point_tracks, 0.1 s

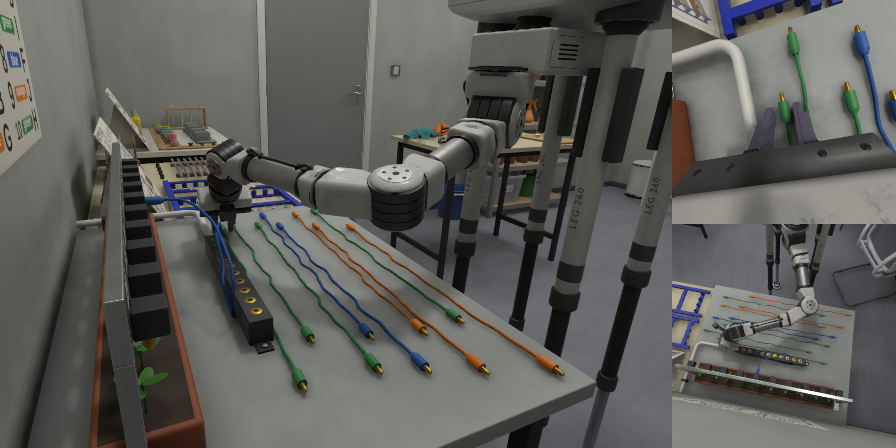R -270 6 1029, -24 60 76, 92 -11 38, 26. Base. Camera 370, 3 -94 -33
0: (224.0, 192.6, 0.937)
1: (211.8, 226.6, 1.020)
2: (231.3, 224.4, 1.037)
base: (0.000, 0.000, 0.000)

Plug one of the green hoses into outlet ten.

0: (223.9, 192.9, 0.937)
1: (217.4, 226.3, 1.025)
2: (225.9, 225.4, 1.033)
